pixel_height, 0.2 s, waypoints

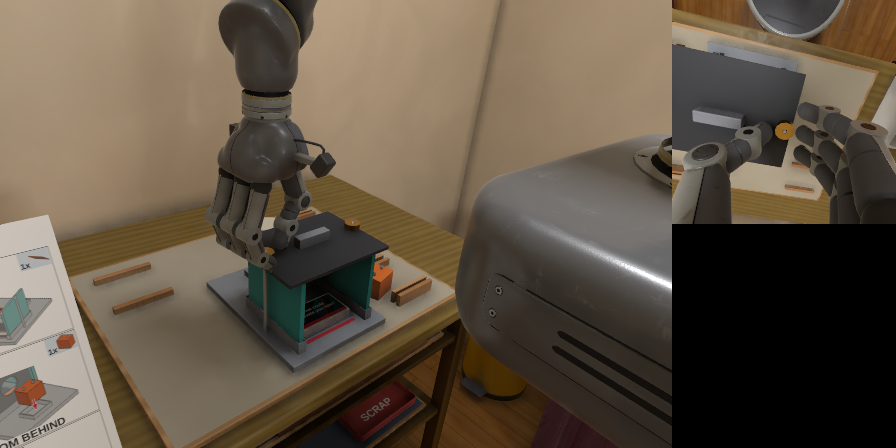R -74 322 567, 0 100 0, -64 0 -77, 28, tips 0 -27 176, 30 24 178, 0 25 178, -30 24 178. Base. Camera 504, 3 45 89, 100 -7 0

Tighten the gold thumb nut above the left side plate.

R265242180500445500501t500500500i500500500m500500500r500500500 B500500500
